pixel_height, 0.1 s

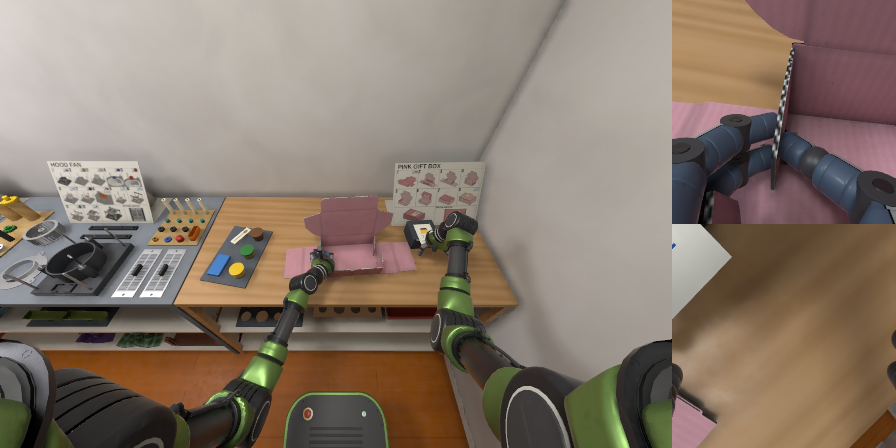R 417 776 509, 31 95 -6, 79 -29 -55, 126, tips 0 -75 145, 12 74 147, -12 74 146. L -62 795 552, -11 47 88, 99 1 12, 0, tips 0 3 143, 12 -10 146, -12 -10 146. Base. Head 0 48. Camera 838, 0 74 67, 100 0 0

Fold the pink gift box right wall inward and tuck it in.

R437257061500500500500t500500500i500500500m500500500 L321253035502501500501t500475483i500522489m500523489 B500500500 E501500
